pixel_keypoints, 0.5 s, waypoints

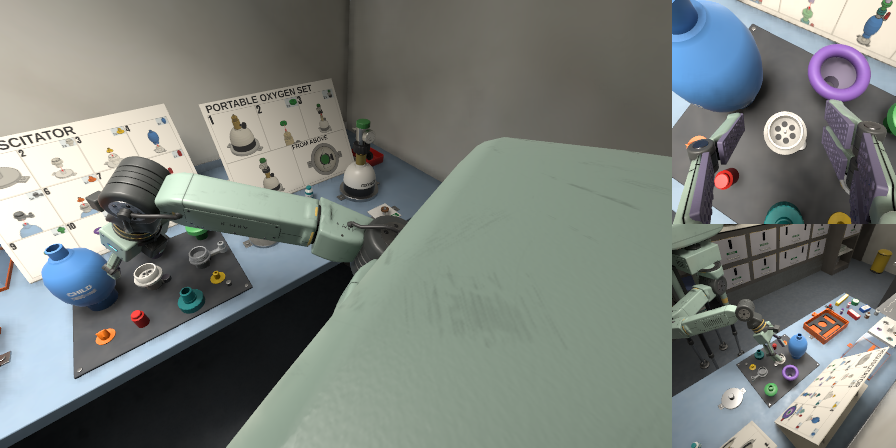R -398 65 556, -53 45 72, 41 -61 68, 74. Base. Camera 515, 0 -74 -67

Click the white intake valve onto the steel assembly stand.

R316541578292598570330550563
